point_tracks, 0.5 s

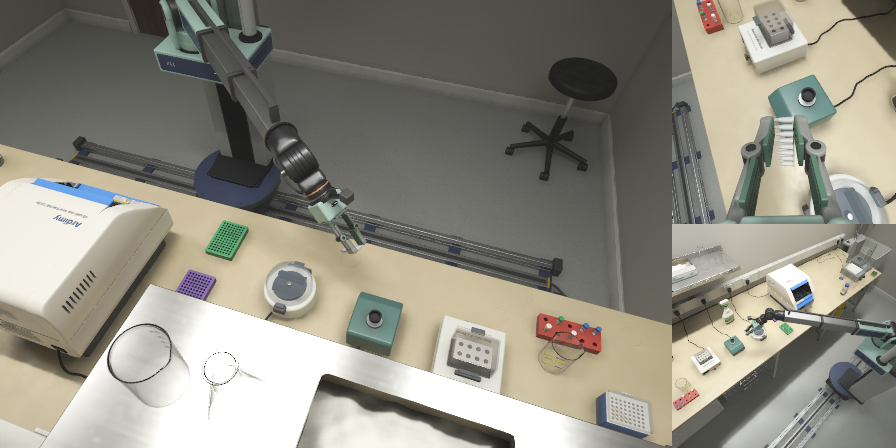R 44 45 1059, 56 80 24, -65 59 -47, 20. Base. Camera 1101, 1 -62 -79
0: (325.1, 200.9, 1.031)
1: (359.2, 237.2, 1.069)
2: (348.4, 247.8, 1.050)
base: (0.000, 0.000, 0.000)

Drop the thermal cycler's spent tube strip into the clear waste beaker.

0: (325.4, 201.1, 1.031)
1: (359.1, 237.8, 1.068)
2: (349.1, 247.6, 1.051)
base: (0.000, 0.015, 0.000)
